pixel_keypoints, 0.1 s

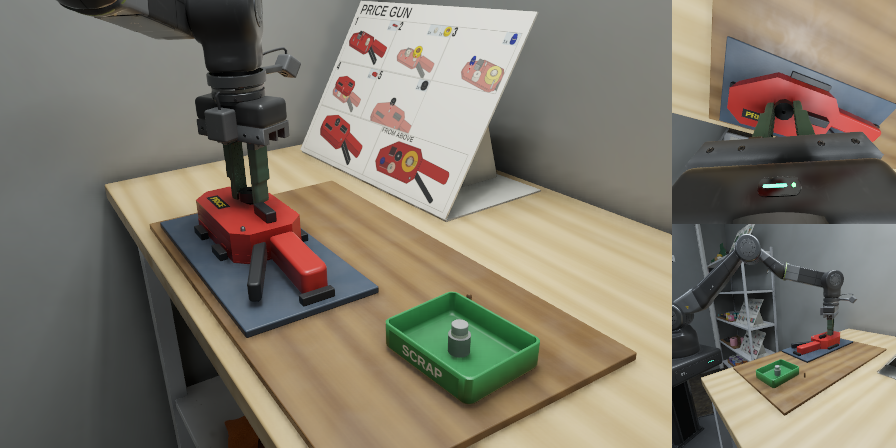R -111 -42 772, 5 91 41, 82 20 -54, 26. Camera 347, -5 -91 -41

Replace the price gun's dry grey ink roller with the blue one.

R403312501410447496416454506
